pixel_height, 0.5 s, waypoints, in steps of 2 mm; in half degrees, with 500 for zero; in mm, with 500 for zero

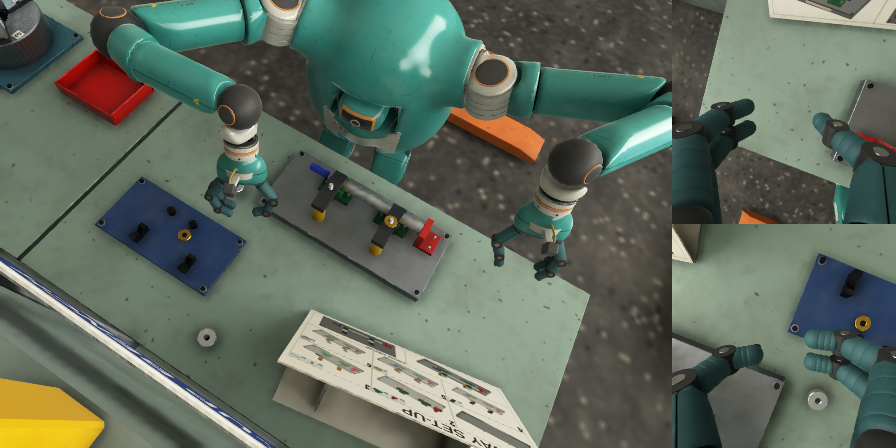R -112 785 384, -4 93 -36, -99 1 12, 35, tips 0 -27 129, 12 25 131, -12 25 131. L 415 731 275, 3 93 -36, -95 14 26, 55, tips 0 37 146, 12 -36 147, -12 -35 146. Camera 1766, 8 90 42, 100 -9 0

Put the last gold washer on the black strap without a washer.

R181228453541521491500t500500500i500500500m500501500 L519264517500500500501t500500500i500500500m500500500
